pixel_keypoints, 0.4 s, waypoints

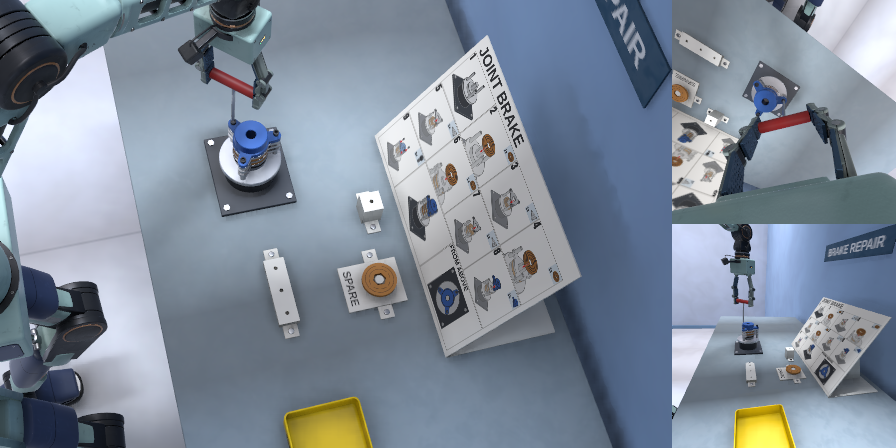R -158 -215 1576, -9 42 90, -88 -46 13, 78. Base. Camera 2384, 9 -43 -90

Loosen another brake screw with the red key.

R399223499401327492396255507 B500500500
